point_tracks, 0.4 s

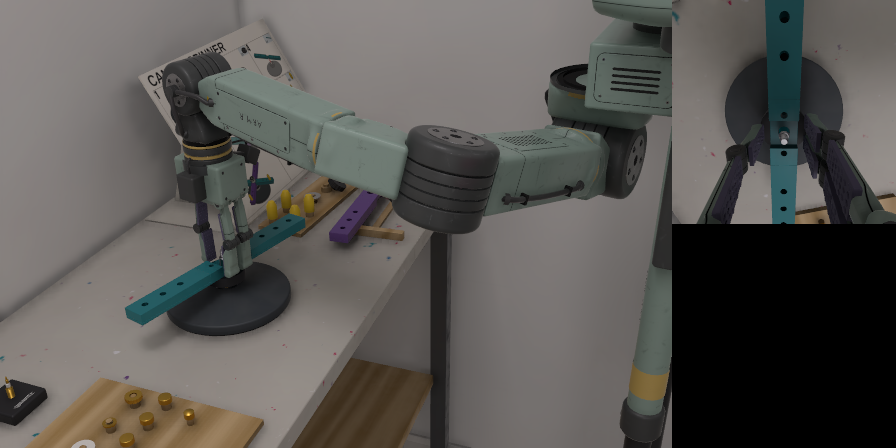R -159 42 1084, 6 89 45, 79 24 -57, 46. Camera 595, -5 -89 -45
0: (210.5, 174.2, 1.030)
1: (205.2, 247.0, 1.102)
2: (238.3, 259.3, 1.065)

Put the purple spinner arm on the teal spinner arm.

0: (232.3, 131.8, 1.039)
1: (223.4, 206.5, 1.113)
2: (261.3, 217.6, 1.074)
